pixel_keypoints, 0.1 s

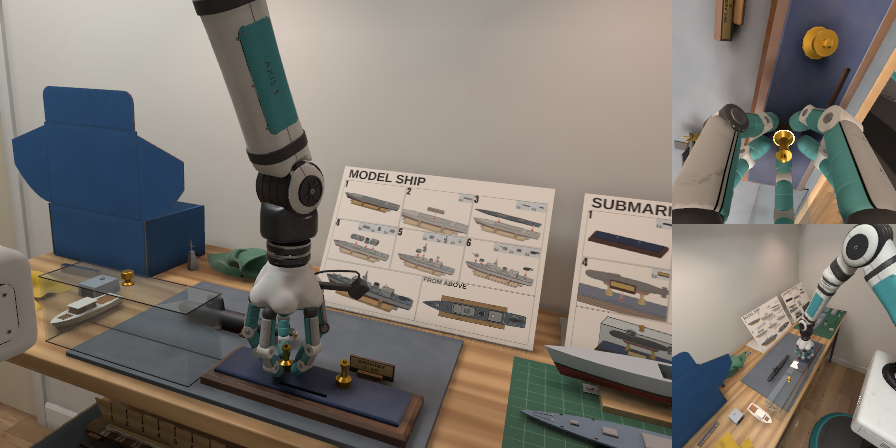R -71 193 711, -5 96 26, -87 8 -48, 30, tips 0 -23 146, 22 -7 146, 13 19 147, -13 18 146, -22 -7 146. Camera 421, 5 -96 -26

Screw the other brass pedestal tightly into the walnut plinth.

R451582500463694498435705502t500505500i496501500m497496500r502497500l504501500
